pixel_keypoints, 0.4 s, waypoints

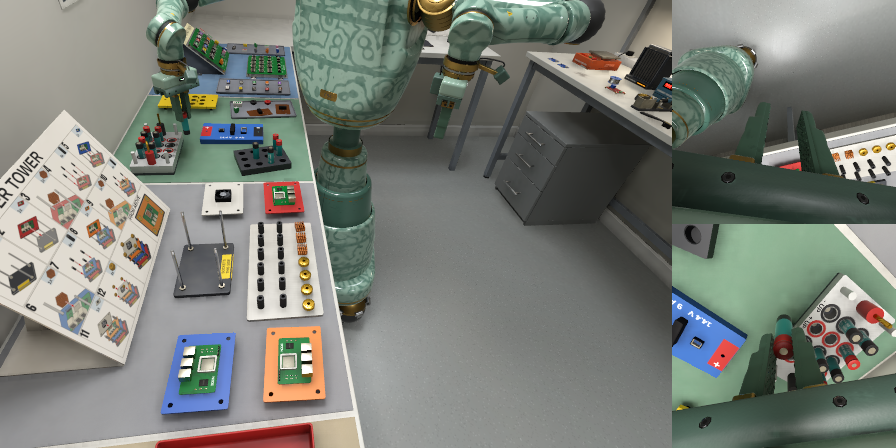R -427 -304 1037, -8 75 66, -51 54 -67, 17. L 236 -213 832, -9 75 66, -36 59 -72, 28. Base. Camera 1488, 9 -75 -65

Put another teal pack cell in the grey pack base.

R301272481317336479307340485 L620277500 B500500500
